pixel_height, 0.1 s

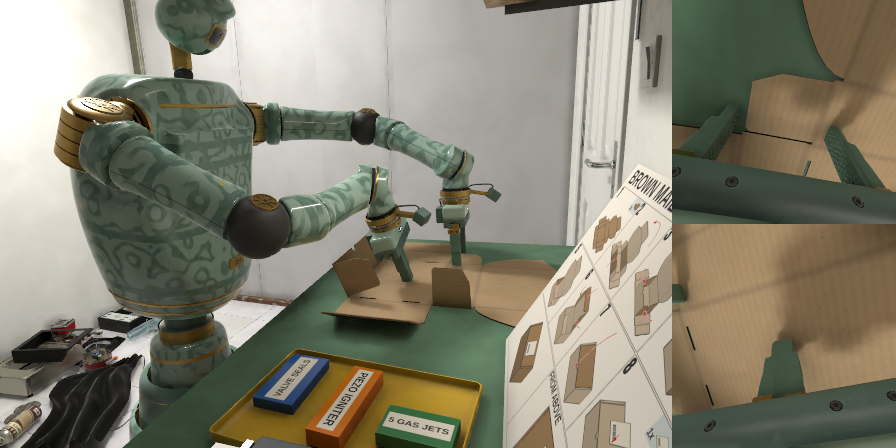R 126 332 910, 33 93 15, -34 27 -90, 0. L 267 335 1038, 4 100 -5, -35 -3 -94, 92. Base. Camera 349, -1 23 97, 100 6 0

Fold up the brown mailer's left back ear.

R406278008500500501500 L458255011499500501500 B500500500
